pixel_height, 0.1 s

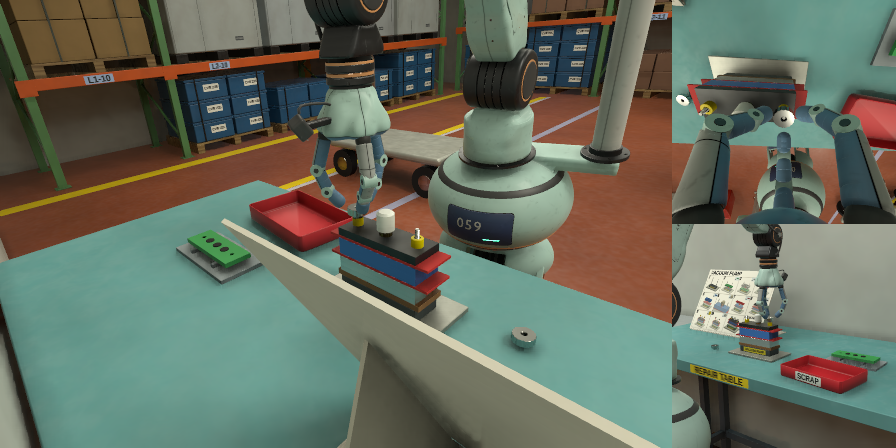R 14 206 527, 0 100 0, -28 0 96, 32, tips 0 -24 146, 21 12 146, -21 12 147. Base. Camera 357, -3 42 91, 100 7 0

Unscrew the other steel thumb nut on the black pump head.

R356203140500535500491t500504500i496498500m504498500
